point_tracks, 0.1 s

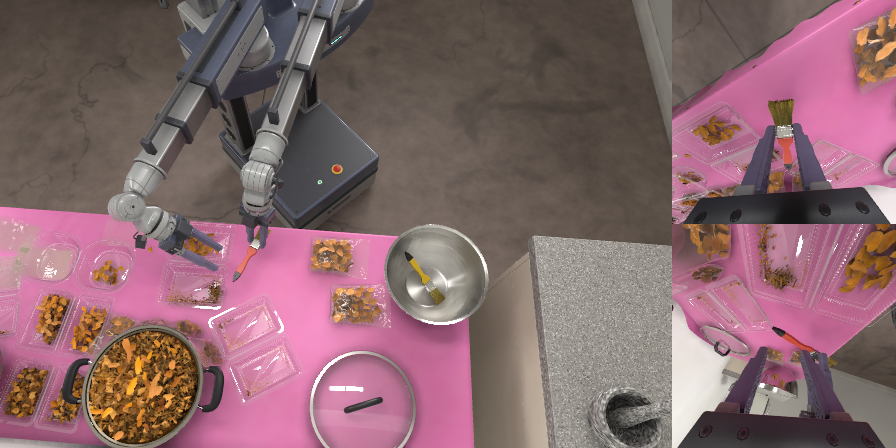R -298 81 1115, 63 49 60, 3 -79 61, 48. L -208 44 1190, -15 63 77, 89 43 -18, 26. Camera 1202, 2 -40 -92
0: (172.4, 232.7, 1.043)
1: (211.1, 267.6, 1.095)
2: (216.4, 244.4, 1.136)
10: (256.3, 210.0, 1.098)
11: (263.2, 243.4, 1.186)
12: (248.3, 235.8, 1.194)

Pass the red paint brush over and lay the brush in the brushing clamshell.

0: (174.8, 233.0, 1.044)
1: (212.4, 268.3, 1.098)
2: (217.7, 245.1, 1.139)
10: (258.7, 214.8, 1.092)
11: (258.8, 245.6, 1.182)
12: (253.0, 241.2, 1.187)
